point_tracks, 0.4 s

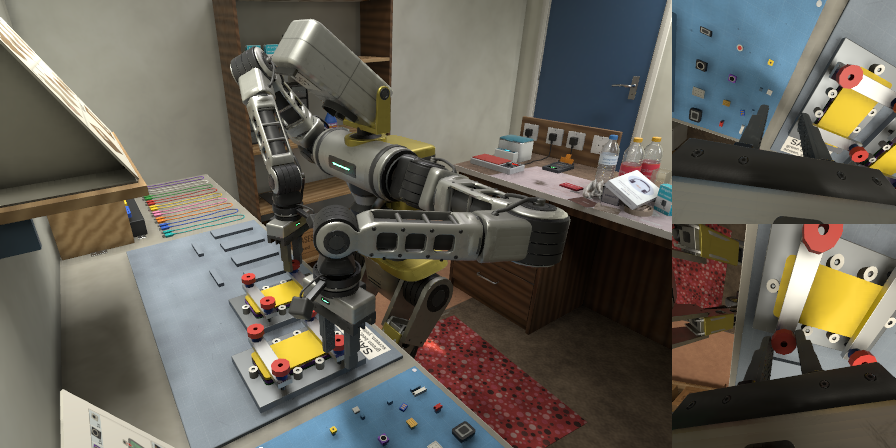R -102 92 1009, 4 91 41, -49 38 -79, 30. L 6 201 668, 3 91 41, -67 -29 68, 41. Base. Camera 1425, -3 -91 -42
0: (287.8, 215.4, 0.960)
1: (297.8, 257.0, 1.029)
2: (285.8, 266.4, 0.990)
10: (336.6, 285.5, 0.618)
11: (326.0, 341.1, 0.688)
12: (352.2, 360.1, 0.647)
base: (0.000, 0.000, 0.000)

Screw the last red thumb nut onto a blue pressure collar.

0: (287.6, 215.5, 0.959)
1: (298.0, 255.4, 1.036)
2: (285.2, 268.3, 0.982)
10: (336.5, 285.5, 0.618)
11: (325.9, 341.1, 0.688)
12: (352.2, 360.1, 0.647)
